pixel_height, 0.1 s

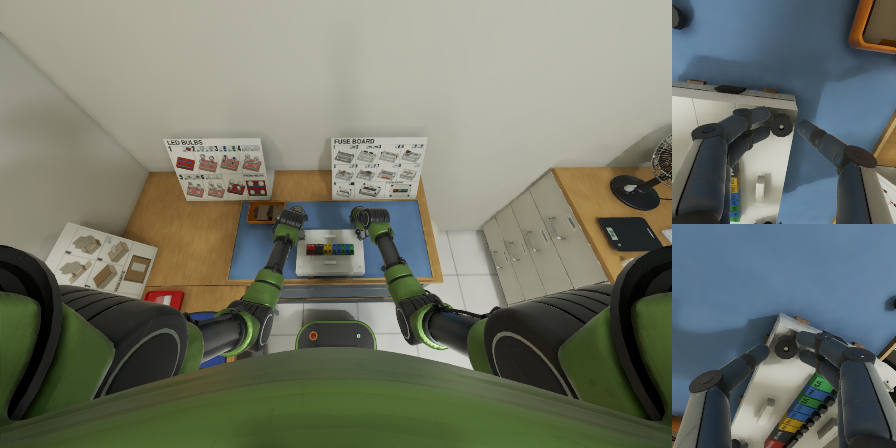R 95 934 442, -1 100 0, 50 1 -86, 30, tips 0 -25 144, 12 22 146, -12 24 146. L -150 934 441, 0 100 0, -4 0 100, 29, tips 0 23 144, 12 -24 147, -12 -23 146. Base. Head 0 63. Camera 1027, 0 89 45, 100 0 0

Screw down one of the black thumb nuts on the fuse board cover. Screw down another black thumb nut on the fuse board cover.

R357230093500500500507t500498501i500506501m500502500 L300230093500500500507t500503501i500499500m500496501 E500500
